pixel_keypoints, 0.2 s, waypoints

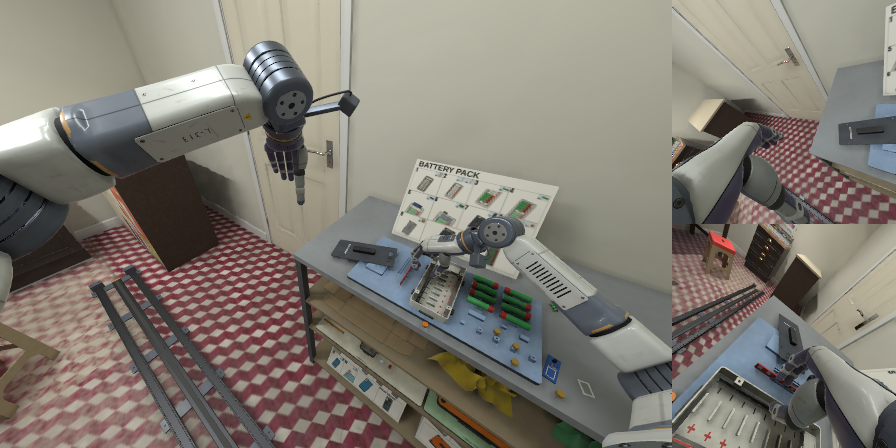R 262 132 654, -6 78 62, -79 -42 44, 31, tips 15 24 124, 23 70 126, 6 70 126, -10 40 66, -22 39 60. L -83 -83 490, 0 81 58, 23 57 -79, 96, tips 15 12 123, 21 -106 124, 4 -106 125, -13 -107 122, -28 -104 102. Base. Camera 559, 0 -81 -58

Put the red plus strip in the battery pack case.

R602524521599576514582564515t500500500i500500500m500500499r500500500l500500500
